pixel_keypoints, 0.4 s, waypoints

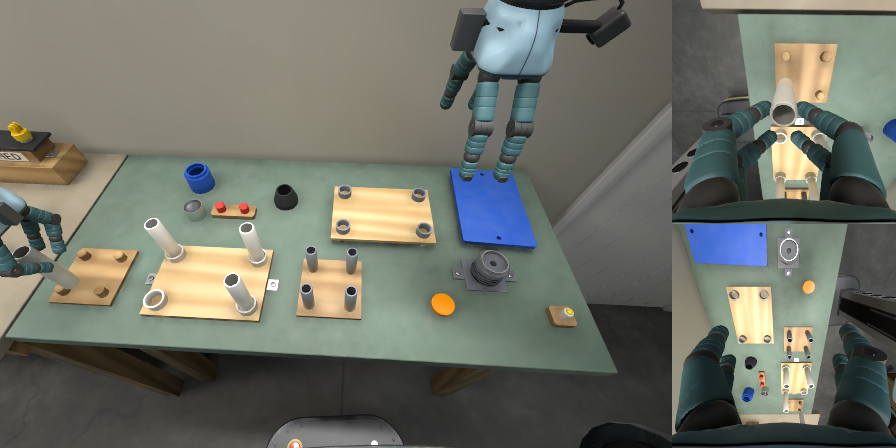R 162 -111 363, 0 60 80, -5 80 -60, 112, tips 19 -66 131, 19 66 131, -19 66 131, -19 -66 131. L -453 49 465, -1 59 80, 6 -80 59, 23, tips 19 20 131, 19 -20 131, -19 -16 130, -19 16 129. Base. Camera 556, 0 -60 -80

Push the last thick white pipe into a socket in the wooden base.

R683187500624314500648417500t500500500i500500500m500500500r500500500 L217490500279550491269574509t500499500i500503499m500498501r500503501 B500500500
